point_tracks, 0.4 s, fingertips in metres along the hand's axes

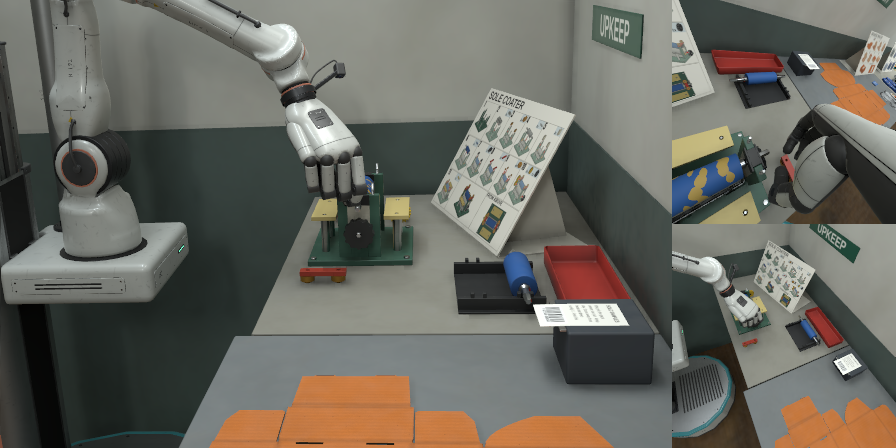R 7 -40 1553, 7 88 47, 53 37 -76, 13, tips 24 41 154, 25 90 157, 9 62 105, -14 57 94, -30 56 84. Base. Camera 532, -5 -96 -28
0: (334.4, 140.9, 1.496)
1: (334.1, 198.2, 1.565)
2: (343.7, 204.5, 1.540)
3 thumb: (0.024, 0.041, 0.154)
4 index: (0.025, 0.090, 0.157)
5 middle: (0.009, 0.062, 0.105)
6 ring: (-0.014, 0.057, 0.094)
7 little: (-0.030, 0.056, 0.084)
base: (0.000, 0.000, 0.000)

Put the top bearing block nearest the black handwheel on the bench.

0: (349.9, 128.1, 1.516)
1: (353.5, 180.5, 1.596)
2: (354.0, 189.1, 1.571)
3 thumb: (0.024, 0.042, 0.154)
4 index: (0.025, 0.087, 0.156)
5 middle: (0.009, 0.062, 0.106)
6 ring: (-0.014, 0.057, 0.093)
7 little: (-0.030, 0.055, 0.084)
